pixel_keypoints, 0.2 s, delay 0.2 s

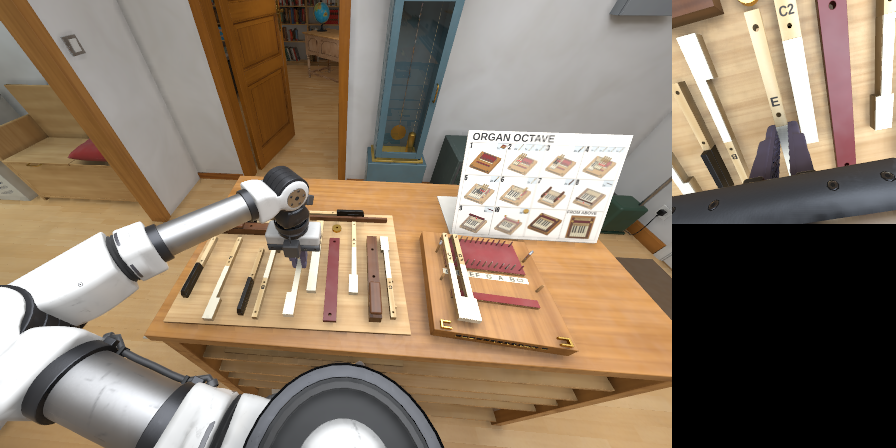R -89 93 595, 0 70 72, 100 3 -4, 11. Base. Camera 1459, 0 -70 -71

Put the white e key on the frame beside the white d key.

R486482430484539440492540440
